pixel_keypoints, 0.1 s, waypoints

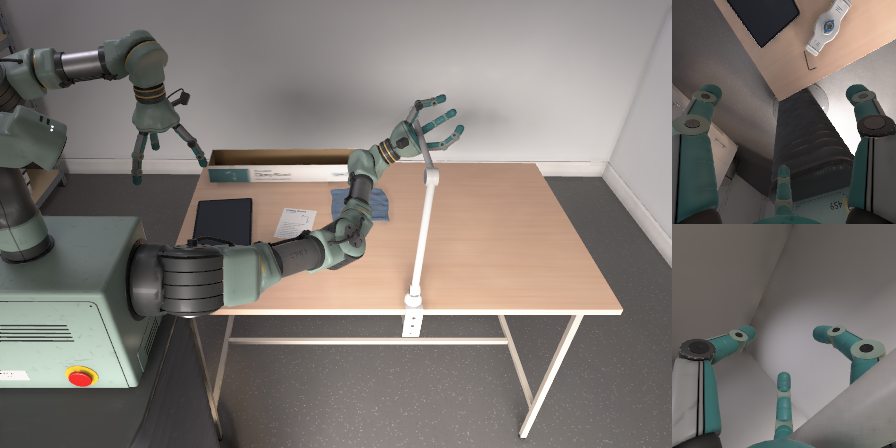R 266 -257 1193, 81 -47 -34, 58 62 53, 74, tips 0 -44 147, 39 23 147, -39 22 147. L -377 -138 1126, -2 78 62, 100 1 2, 142, tips 0 82 147, 71 -41 147, -71 -41 147. Camera 1712, 1 -78 -62

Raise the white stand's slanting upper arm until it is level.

R561384510594322508614368512t500500500i500499500m500499500 L318331500365406500293405500
